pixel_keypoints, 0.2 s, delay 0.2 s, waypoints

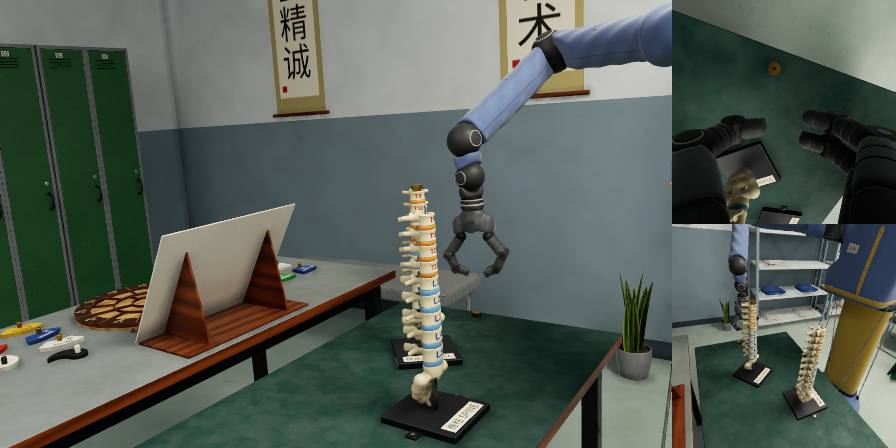R 378 135 1643, 11 98 15, 91 -4 -41, 39, tips 0 -32 158, 15 30 160, -15 30 160. Base. Camera 596, -7 -98 -18

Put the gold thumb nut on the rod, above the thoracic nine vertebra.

R636527525625591524651590528t500500500i500500500m500500500 B500500500
